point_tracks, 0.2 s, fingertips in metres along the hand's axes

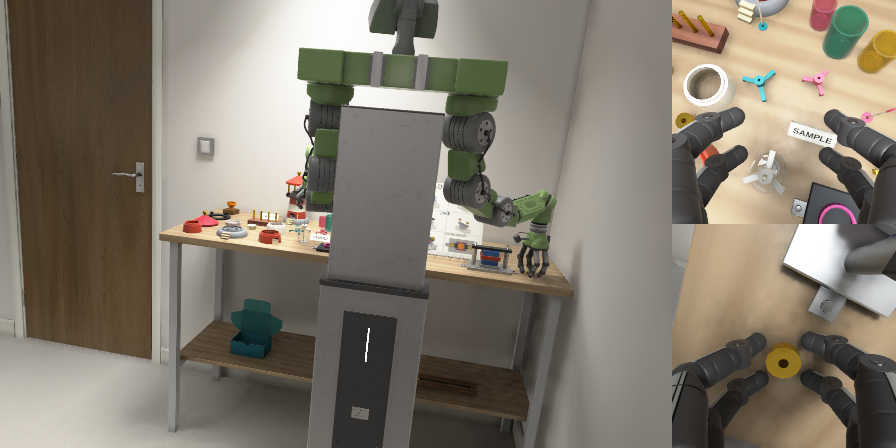R 701 171 1866, -8 97 22, -26 -24 94, 27, tips 18 -22 147, 18 22 147, -18 22 147, -18 -22 147. L -96 -78 2062, -13 69 71, 99 9 8, 64, tips 18 40 147, 18 -40 146, -18 -40 146, -18 40 147. Base. Camera 544, 8 -97 -22
0: (535.4, 238.4, 1.840)
1: (534.0, 272.8, 1.844)
2: (526.0, 268.5, 1.888)
3 thumb: (0.018, -0.022, 0.147)
4 index: (0.018, 0.022, 0.147)
5 middle: (-0.018, 0.022, 0.147)
6 ring: (-0.018, -0.022, 0.147)
10: (313.7, 180.6, 1.977)
11: (321.3, 204.3, 2.066)
12: (300.1, 202.3, 2.059)
13 thumb: (0.018, 0.040, 0.147)
14 index: (0.018, -0.040, 0.146)
15 middle: (-0.018, -0.040, 0.146)
16 ring: (-0.018, 0.040, 0.147)
base: (0.000, 0.000, 0.000)

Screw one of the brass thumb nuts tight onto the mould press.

0: (535.6, 238.4, 1.839)
1: (533.8, 272.6, 1.845)
2: (526.4, 268.8, 1.886)
3 thumb: (0.018, -0.019, 0.147)
4 index: (0.018, 0.019, 0.147)
5 middle: (-0.018, 0.019, 0.147)
6 ring: (-0.018, -0.019, 0.147)
10: (313.7, 180.6, 1.977)
11: (321.4, 204.3, 2.066)
12: (300.2, 202.3, 2.059)
